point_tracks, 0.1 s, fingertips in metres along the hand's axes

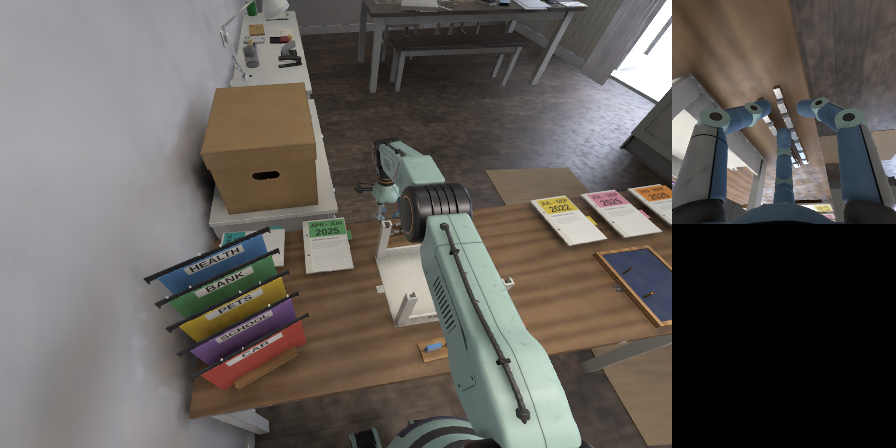R 174 -30 981, 13 68 72, 63 -62 47, 33, tips 0 -25 146, 21 12 146, -21 12 146. Base. Camera 1538, 0 -64 -77
0: (385.8, 187.1, 0.895)
1: (381.6, 218.8, 0.969)
2: (390.1, 209.5, 0.994)
3 thumb: (0.000, -0.025, 0.146)
4 index: (0.021, 0.012, 0.146)
5 middle: (-0.021, 0.012, 0.146)
base: (0.000, 0.000, 0.000)

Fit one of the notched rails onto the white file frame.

0: (386.6, 186.6, 0.893)
1: (381.3, 218.1, 0.969)
2: (391.8, 209.9, 0.989)
3 thumb: (0.000, -0.025, 0.147)
4 index: (0.022, 0.012, 0.147)
5 middle: (-0.021, 0.012, 0.147)
